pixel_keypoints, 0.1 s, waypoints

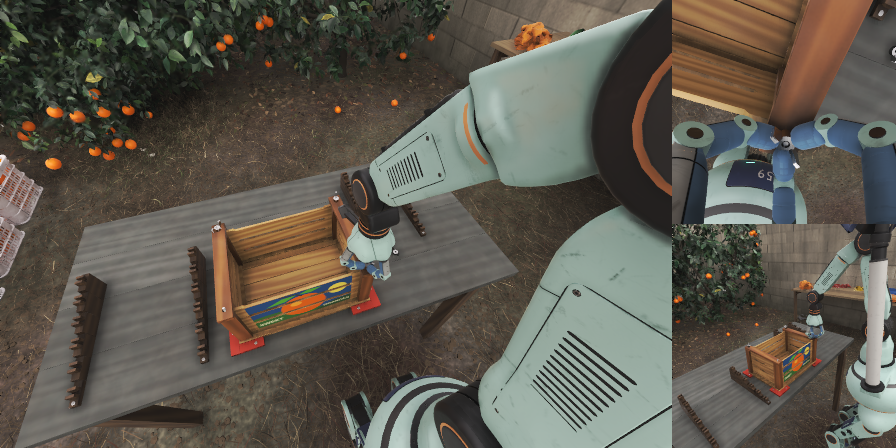R 71 99 609, 0 62 78, 99 -10 8, 9, tips 0 -12 133, 12 8 132, -10 6 132. Base. Head -18 52. Camera 721, 0 -62 -79

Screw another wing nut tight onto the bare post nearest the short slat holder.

R535516499525562500533560499t500502498i497498498m503498498 B500500500 E504499
